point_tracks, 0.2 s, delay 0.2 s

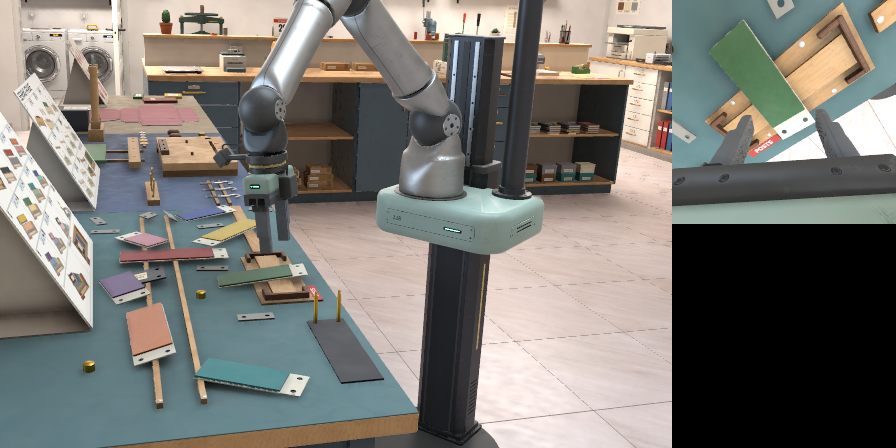R -105 27 1327, 8 96 26, 33 -27 91, 65. Camera 471, 4 -96 -28
0: (267.3, 170.4, 1.296)
1: (264.0, 246.0, 1.288)
2: (283.8, 231.9, 1.365)

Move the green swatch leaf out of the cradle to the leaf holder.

0: (256.1, 173.2, 1.290)
1: (240.7, 246.9, 1.302)
2: (285.6, 236.3, 1.342)
